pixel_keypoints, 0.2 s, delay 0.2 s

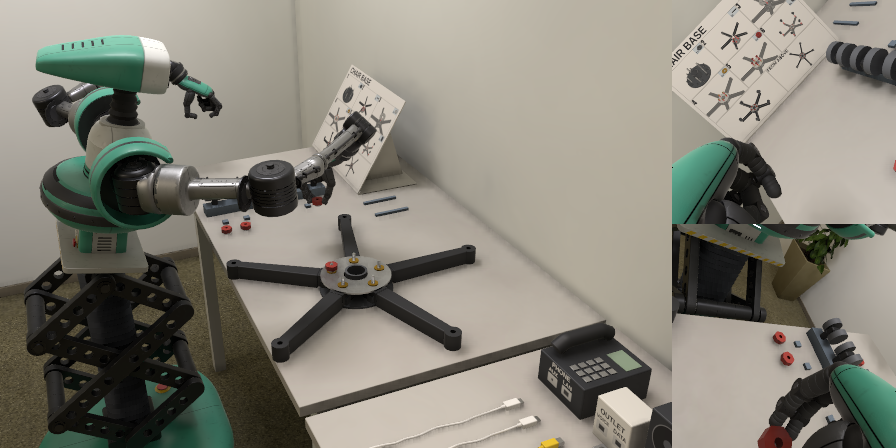R -44 -64 1892, 1 88 47, -92 -17 34, 21, tips 16 29 124, 24 66 125, 6 64 125, -10 43 56, -22 42 51. L -402 -319 2309, 4 88 47, -99 9 -8, 21, tips 17 -22 107, 17 -72 108, 7 -44 75, -9 -40 66, -22 -39 60. Base. Camera 954, -3 -89 -46

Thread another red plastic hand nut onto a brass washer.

R499414463505482466495483457t500519494i498489497m500491497r500500500l501499501 L363285500t499499500i500501500m499500500r500501500l500500499 B500500500
